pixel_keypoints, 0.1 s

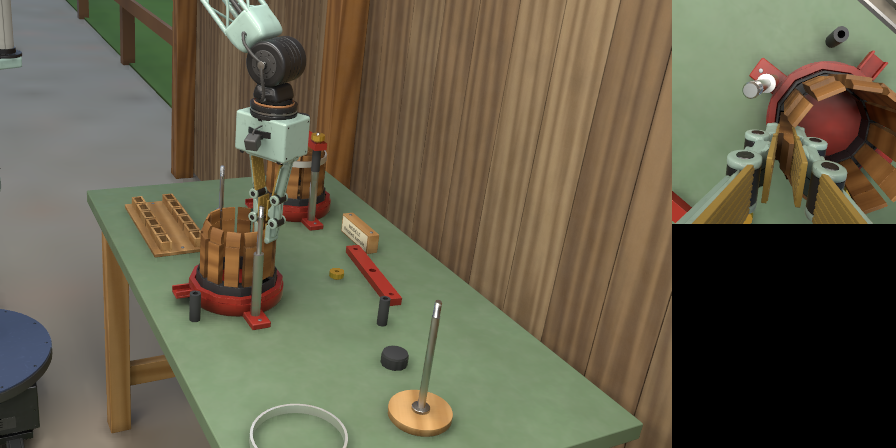R -139 10 1569, -9 91 40, -83 -29 47, 13. Base. Camera 832, 9 -91 -40

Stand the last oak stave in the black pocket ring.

R432424498434509502426505498 B500500500
